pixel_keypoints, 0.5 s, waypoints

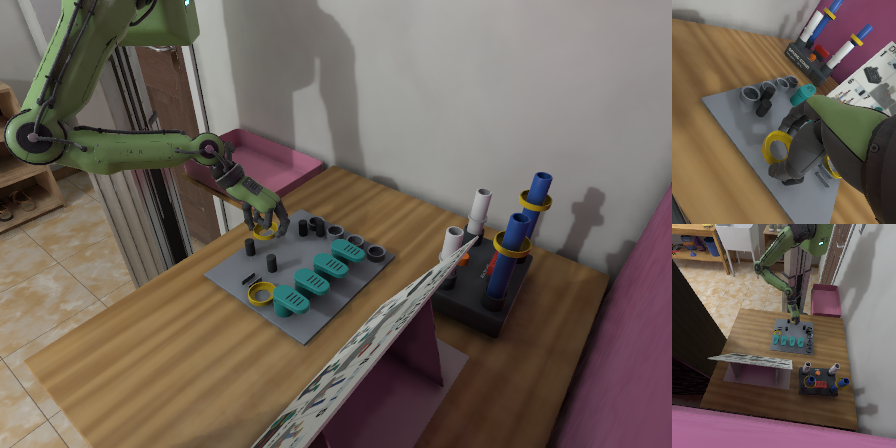R -161 9 977, 0 79 61, 96 17 -21, 52, tips 15 11 124, 24 78 125, 7 78 125, -10 41 58. Base. Camera 662, 0 -79 -61

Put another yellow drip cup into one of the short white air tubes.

R436433484429498483452503487t501514498i499493499m500493498r500501499 B500500500
